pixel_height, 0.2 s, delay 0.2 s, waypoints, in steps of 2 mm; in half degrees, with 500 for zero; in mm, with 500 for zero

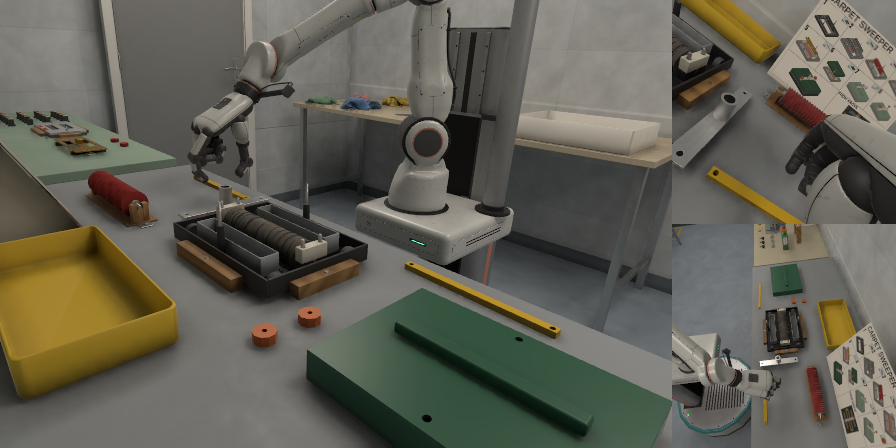R -257 285 1041, -2 100 0, -75 -2 -66, 46, tips 19 20 164, 20 113 168, 9 62 105, -14 57 94, -31 55 84. Camera 1145, 1 35 93, 100 -4 0

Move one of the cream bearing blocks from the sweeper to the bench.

R223163455509499507490t503507499i502493497m500500500r500500499l500500500
